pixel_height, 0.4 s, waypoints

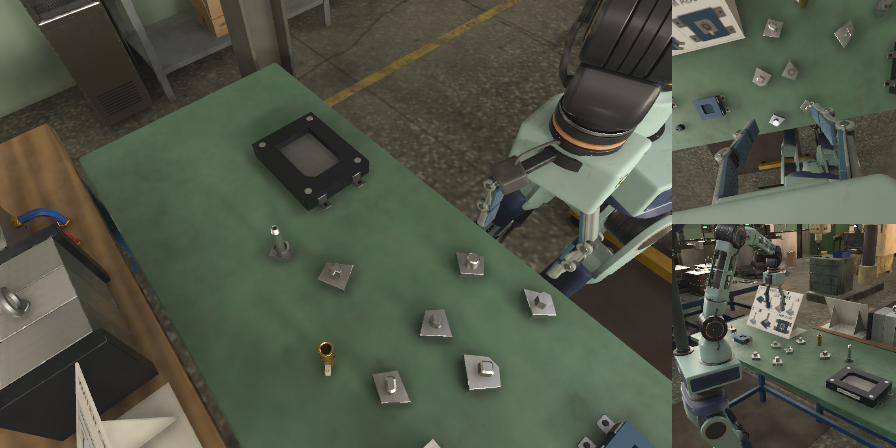R 212 449 281, 0 100 1, -66 0 75, 92. Base. Camera 736, -5 82 57, 100 6 0

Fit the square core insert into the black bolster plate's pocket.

R507317189499442500466
